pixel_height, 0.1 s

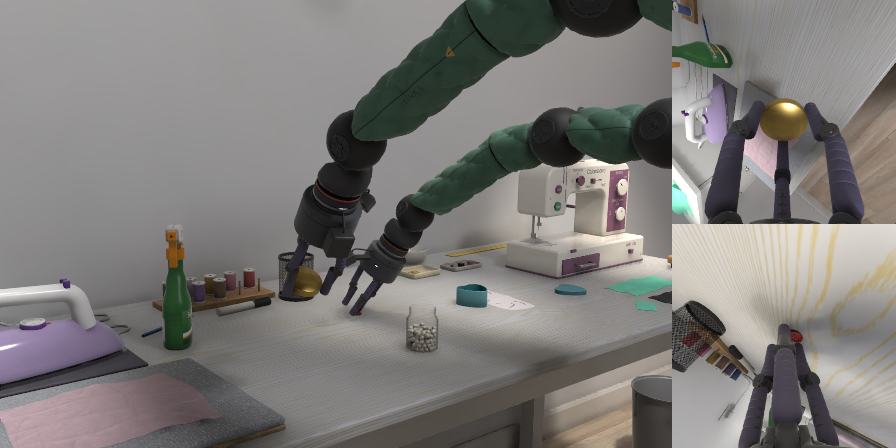R 40 435 1536, -49 85 21, 78 53 -34, 24. L -45 262 1060, -29 85 44, 94 35 -5, 54. Camera 455, 0 17 99, 100 0 0

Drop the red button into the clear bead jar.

R354307014500500499494 L303278193500500500488
